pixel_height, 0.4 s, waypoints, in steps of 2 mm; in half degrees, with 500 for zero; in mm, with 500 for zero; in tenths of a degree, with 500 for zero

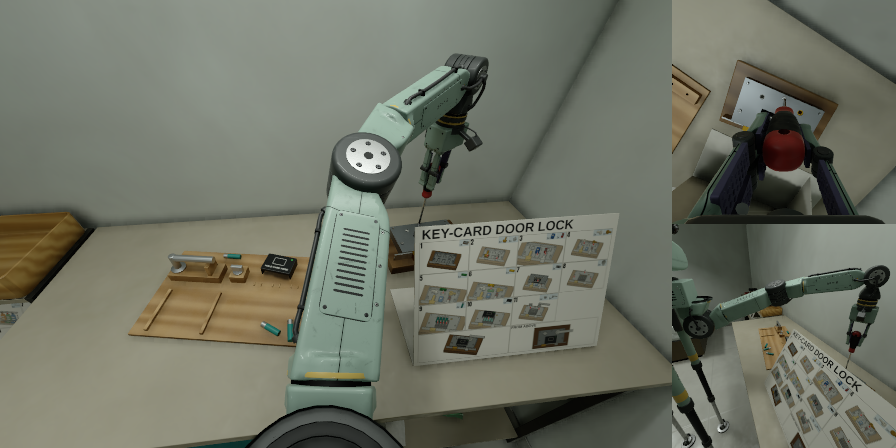R 259 370 600, -1 100 0, 83 0 56, 30. Base. Camera 1355, 0 66 75, 100 0 0

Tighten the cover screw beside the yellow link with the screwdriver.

R431178491499614500491 B500500500
